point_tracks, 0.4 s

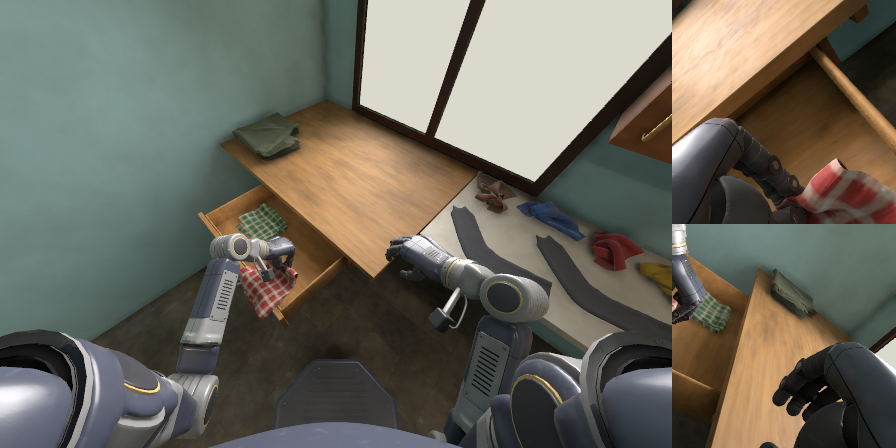R 149 98 538, -19 36 91, -54 -82 21, 31, tips 15 24 124, 21 70 125, 4 70 125, -13 70 121, -28 72 109. L -162 132 741, 0 62 79, -71 55 -44, 0, tips 15 -33 124, 24 -48 125, 7 -47 125, -10 -43 56, -22 -42 51. Base. Head 0 52. Camera 1407, 0 -62 -79
0: (424.8, 251.6, 0.429)
1: (403.4, 273.2, 0.533)
2: (390.7, 254.9, 0.543)
3: (0.015, 0.024, 0.124)
4: (0.021, 0.070, 0.125)
5: (0.004, 0.070, 0.125)
6: (-0.013, 0.070, 0.121)
7: (-0.028, 0.072, 0.109)
10: (279.1, 243.0, 0.647)
11: (283.6, 264.8, 0.737)
12: (288.5, 261.0, 0.745)
13: (0.015, -0.033, 0.124)
14: (0.024, -0.048, 0.125)
15: (0.007, -0.047, 0.125)
16: (-0.010, -0.043, 0.056)
17: (-0.022, -0.042, 0.051)
base: (0.000, 0.000, 0.000)
head: (0.001, 0.906)

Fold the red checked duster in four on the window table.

0: (424.7, 251.7, 0.428)
1: (403.4, 273.3, 0.532)
2: (390.5, 254.8, 0.543)
3: (0.015, 0.023, 0.125)
10: (287.5, 240.1, 0.675)
11: (291.0, 261.3, 0.765)
12: (295.6, 257.7, 0.774)
13: (0.020, -0.072, 0.105)
14: (0.018, -0.030, 0.116)
15: (0.003, -0.029, 0.113)
16: (-0.011, -0.043, 0.056)
17: (-0.021, -0.041, 0.051)
